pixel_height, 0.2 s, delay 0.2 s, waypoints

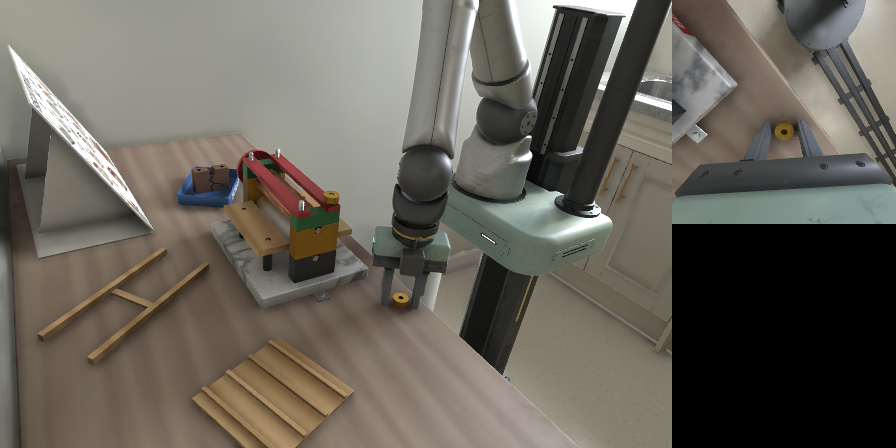R 146 493 619, 0 100 0, 100 0 -5, 38. Base. Camera 506, 4 50 86, 100 -8 0

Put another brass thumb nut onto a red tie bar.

R400297014500500500468 B500501500
